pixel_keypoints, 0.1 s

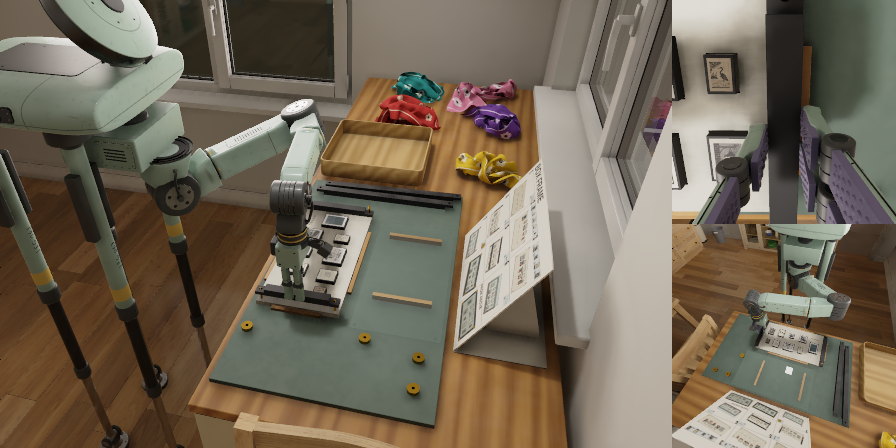R -89 146 1243, 2 81 59, -25 57 -78, 21. Base. Camera 922, -2 -81 -59

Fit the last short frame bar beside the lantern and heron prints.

R457533501462587498457601504
